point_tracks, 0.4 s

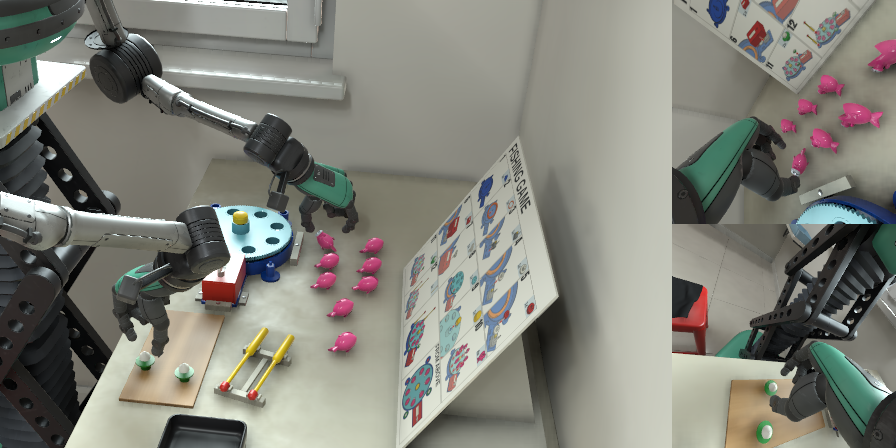R -260 156 1116, -5 86 51, -81 -33 48, 20, tips 15 22 125, 15 71 126, 6 44 74, -10 40 66, -21 39 60. L -13 5 1416, -6 61 79, -100 -3 -6, 29, tips 15 -16 124, 15 -77 125, 7 -43 74, -10 -40 66, -21 -39 60. Base. Camera 1549, 5 -86 -51
0: (136.0, 264.9, 1.054)
1: (153.3, 344.6, 1.106)
2: (132.6, 332.7, 1.126)
3: (0.015, 0.022, 0.125)
4: (0.015, 0.071, 0.126)
5: (0.006, 0.044, 0.074)
6: (-0.010, 0.040, 0.066)
7: (-0.021, 0.039, 0.060)
10: (331.8, 180.4, 1.321)
11: (313.3, 225.4, 1.414)
12: (341.8, 226.3, 1.417)
13: (0.015, -0.016, 0.124)
14: (0.015, -0.077, 0.125)
15: (0.007, -0.043, 0.074)
16: (-0.010, -0.040, 0.066)
17: (-0.021, -0.039, 0.060)
base: (0.000, 0.000, 0.000)

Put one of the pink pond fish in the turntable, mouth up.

0: (136.0, 264.9, 1.054)
1: (153.3, 344.5, 1.106)
2: (132.6, 332.6, 1.126)
10: (331.2, 181.3, 1.323)
11: (312.9, 226.2, 1.416)
12: (341.5, 227.0, 1.419)
13: (0.015, -0.017, 0.124)
14: (0.015, -0.077, 0.126)
16: (-0.010, -0.040, 0.065)
17: (-0.021, -0.039, 0.059)
